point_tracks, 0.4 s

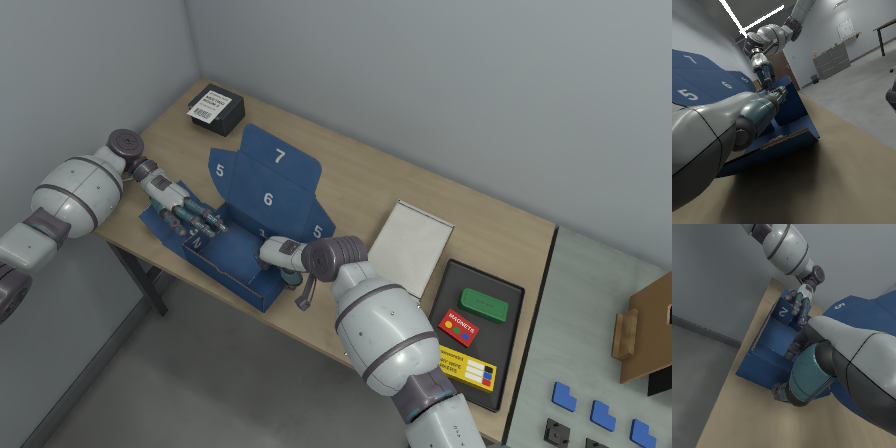R -133 118 1017, -15 49 86, -79 -59 20, 28, tips 22 28 153, 21 98 154, 9 55 88. L -378 20 1138, 26 76 59, -82 -14 55, 35, tips 72 -128 92, 38 -179 117, 6 -188 127. Base. Camera 987, 8 -54 -84
0: (279.6, 251.6, 0.914)
1: (285.2, 280.9, 1.012)
2: (269.4, 268.2, 1.022)
3: (0.022, 0.028, 0.153)
4: (0.021, 0.098, 0.154)
5: (0.009, 0.055, 0.088)
10: (165.2, 193.2, 1.068)
11: (181.2, 229.1, 1.154)
12: (195.0, 232.3, 1.123)
13: (0.072, -0.128, 0.092)
14: (0.038, -0.179, 0.117)
15: (0.006, -0.188, 0.127)
base: (0.000, 0.000, 0.000)

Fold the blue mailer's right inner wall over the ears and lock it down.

0: (280.1, 250.2, 0.915)
1: (284.7, 279.3, 1.012)
2: (273.8, 270.8, 1.020)
3: (0.021, 0.028, 0.153)
4: (0.022, 0.088, 0.154)
10: (167.3, 195.4, 1.074)
11: (183.5, 231.2, 1.157)
12: (193.6, 233.9, 1.136)
13: (0.072, -0.128, 0.091)
14: (0.041, -0.173, 0.124)
15: (0.004, -0.185, 0.131)
